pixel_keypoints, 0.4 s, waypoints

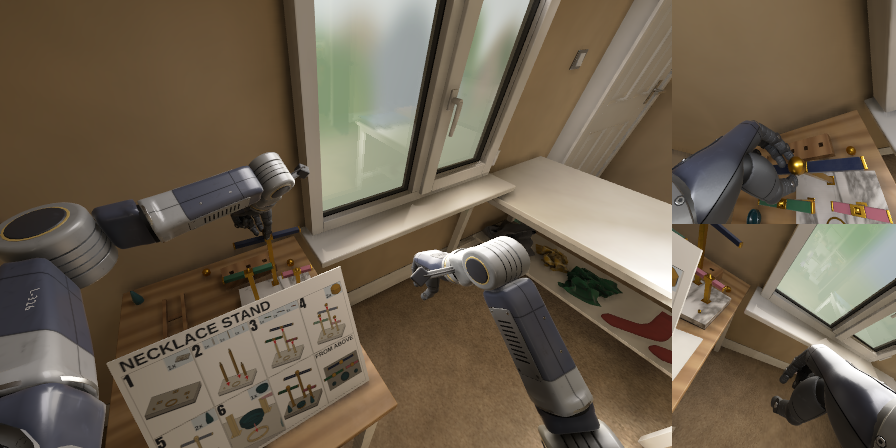R 200 151 605, 0 77 63, -23 -62 75, 11, tips 15 29 124, 15 65 125, 6 43 74, -10 40 66, -22 39 60. L -196 18 673, 0 78 63, 76 41 -50, 18, tips 15 -25 124, 24 -59 126, 6 -56 125, -10 -40 66, -21 -39 59. Base. Head 4 39. Camera 1431, 0 -77 -64

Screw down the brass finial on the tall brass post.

R596541500t500500500i500499500m500500500l501500499 L415451500427513504421505497t500491499i499506499m500505499r500500498l500500499 B500500500
